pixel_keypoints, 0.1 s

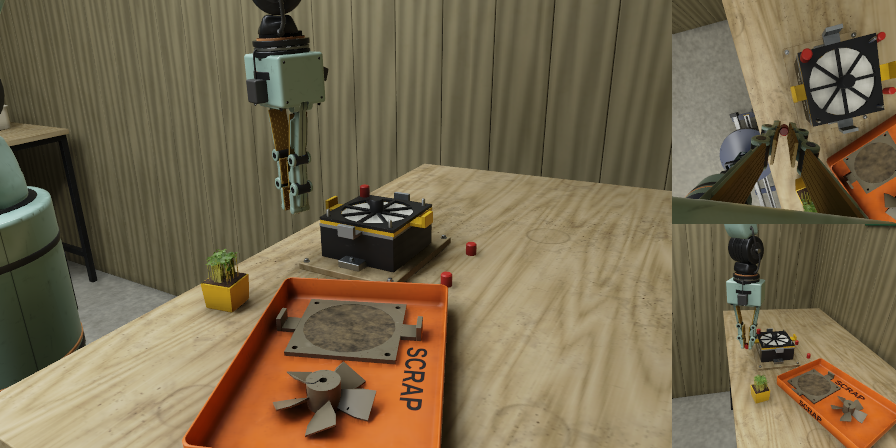R -71 -46 991, 6 93 35, 56 26 -78, 16. Base. Camera 408, -5 -94 -35

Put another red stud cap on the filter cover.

R469330469471436464477439476 B500500500
